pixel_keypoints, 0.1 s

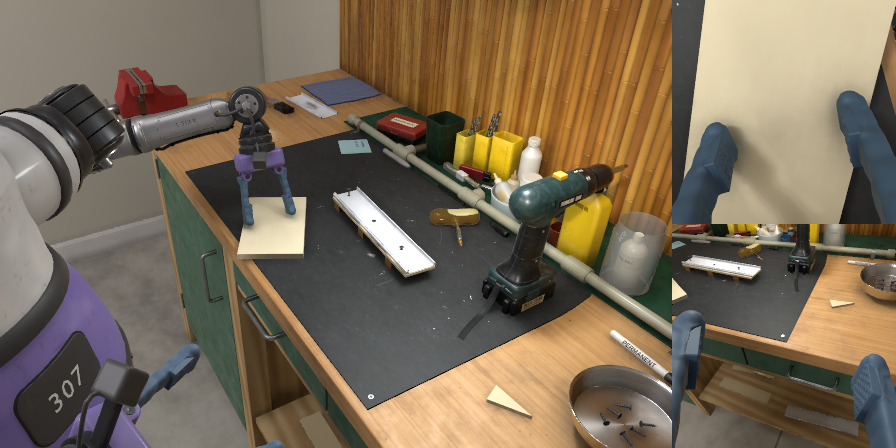R -96 159 514, 58 -17 80, 69 62 -37, 100. L -130 -23 1160, 16 95 26, -90 24 -36, 70. Camera 1513, 0 -83 -55

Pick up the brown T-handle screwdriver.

R266866502349697502434847502 L421395504412492506452477504
